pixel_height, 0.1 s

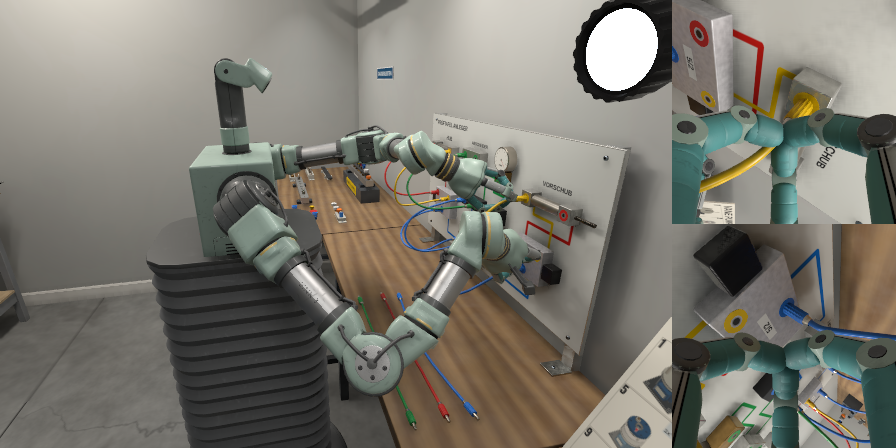R 375 388 759, 58 53 61, -81 32 49, 0, tips 0 -7 132, 7 3 134, -6 5 134. L 384 270 829, 88 46 -9, 38 -59 71, 0, tips 0 7 133, 8 -4 132, -7 -4 132. Base. Camera 610, -1 35 93, 100 4 0

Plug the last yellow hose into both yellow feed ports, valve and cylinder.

R512260223500500500500t500501499i495498496m503496496 L510199340500500500521t500480481i473515472m527515471 B500500500
